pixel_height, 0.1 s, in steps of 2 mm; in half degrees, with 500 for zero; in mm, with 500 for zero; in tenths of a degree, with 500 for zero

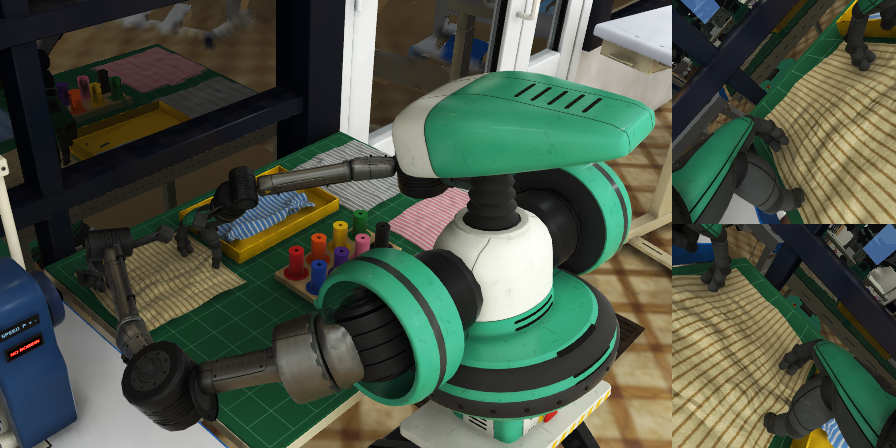R -237 949 1246, 0 100 1, -83 0 55, 60, tips 15 10 124, 24 84 125, 6 85 125, -10 40 61, -21 40 55. L -384 949 1114, 0 100 0, 52 0 -85, 60, tips 15 -10 125, 24 -86 125, 6 -84 125, -9 -40 61, -21 -39 55. Base. Camera 1764, 2 57 82, 100 -4 0

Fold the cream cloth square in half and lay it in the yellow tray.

R200256407500500500499t501500500i500500500m500501500r500500502l500500502 L111295407500500500501t500501500i500500500m500500500r500499501l500499501 B500500500
